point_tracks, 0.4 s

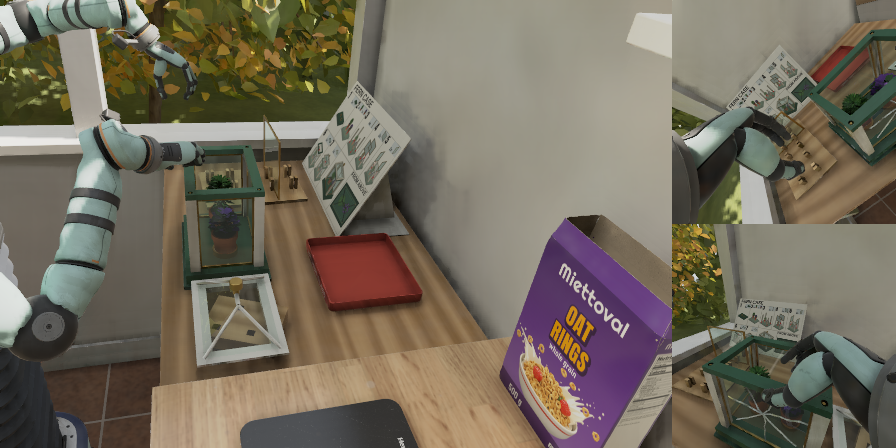R -294 -118 1012, -14 19 97, 96 -20 18, 28, tips 13 11 104, 13 68 105, 5 37 62. L -360 -290 1163, -8 86 50, -96 6 -26, 34, tips 13 -16 105, 18 -62 105, 3 -63 105. Base. Camera 712, 9 -84 -53
0: (173.9, 141.1, 0.896)
1: (171.4, 164.5, 1.008)
2: (196.6, 160.0, 1.017)
3: (0.013, 0.011, 0.104)
4: (0.013, 0.068, 0.105)
5: (0.005, 0.037, 0.062)
10: (170.1, 37.7, 1.102)
11: (161.7, 93.3, 1.156)
12: (186.7, 93.4, 1.170)
13: (0.013, -0.016, 0.105)
14: (0.018, -0.062, 0.105)
15: (0.003, -0.063, 0.105)
base: (0.000, 0.000, 0.000)

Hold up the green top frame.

0: (177.2, 146.1, 0.920)
1: (176.5, 168.1, 1.034)
2: (196.8, 164.4, 1.041)
3: (0.013, 0.017, 0.104)
4: (0.013, 0.063, 0.105)
5: (0.005, 0.037, 0.063)
10: (170.1, 37.7, 1.102)
11: (161.8, 93.3, 1.156)
12: (186.6, 93.4, 1.170)
13: (0.012, -0.017, 0.104)
